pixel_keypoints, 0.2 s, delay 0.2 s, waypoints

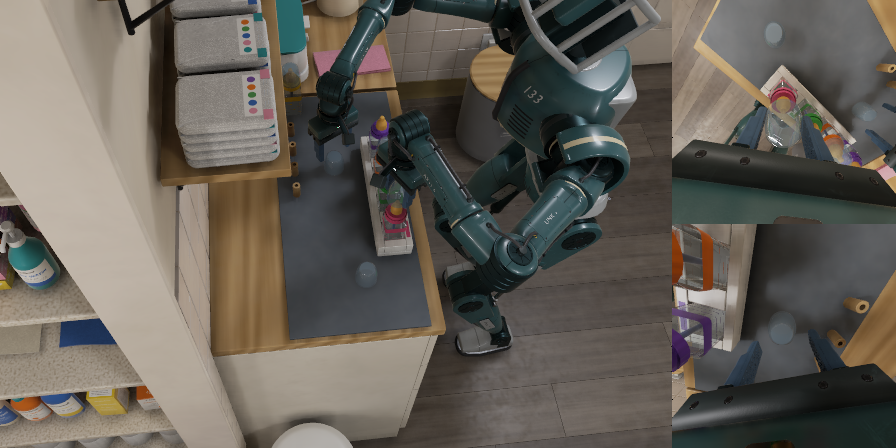R -7 -180 1661, -1 52 85, -81 50 -32, 66. L 131 -65 1458, -2 52 85, -59 -69 41, 47. Base. Camera 2290, 1 -52 -85

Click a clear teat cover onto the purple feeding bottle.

R498349515511385514484410514 L566413517552448515569476517 B500500500
